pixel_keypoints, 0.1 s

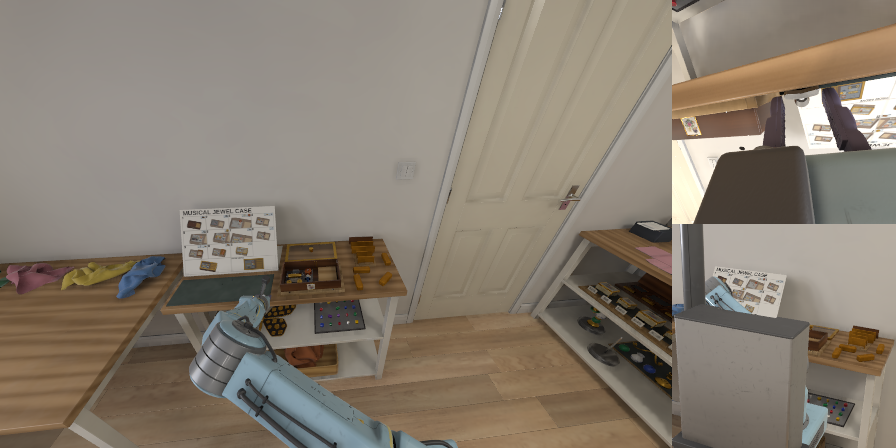R -274 294 897, 3 4 100, -100 -2 3, 38. Base. Camera 1535, 0 -85 -52

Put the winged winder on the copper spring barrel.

R420623501436608501426608500 B500500500
